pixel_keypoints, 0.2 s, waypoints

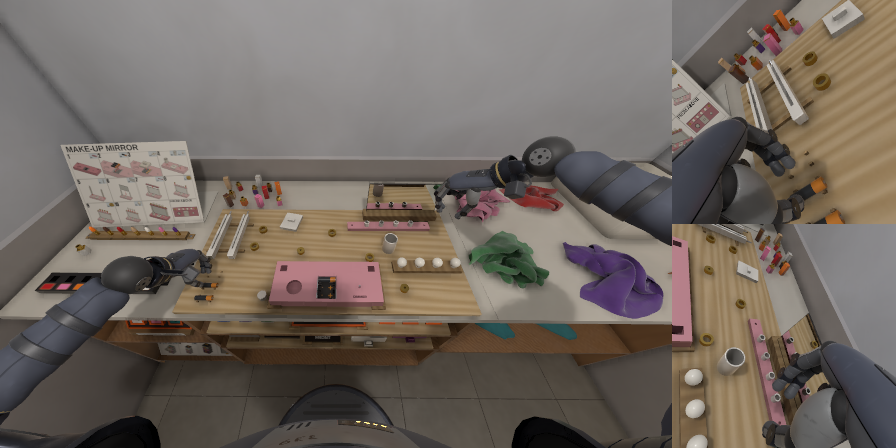R 306 -37 602, 0 67 74, -77 -48 43, 31, tips 16 23 125, 24 69 126, 6 70 125, -10 40 66, -21 39 60. L -385 151 645, -1 67 74, 0 74 -67, 27, tips 15 -26 124, 23 -68 125, 7 -68 126, -10 -40 66, -21 -39 60. Base. Head 0 48. Camera 1456, 0 -67 -74

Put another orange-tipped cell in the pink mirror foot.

R632423500t500499500i500500500m500500500r500500499l500500500 L350548527366595519373569527t500500500i500500500m500500500r500500500l500500500 B500500500
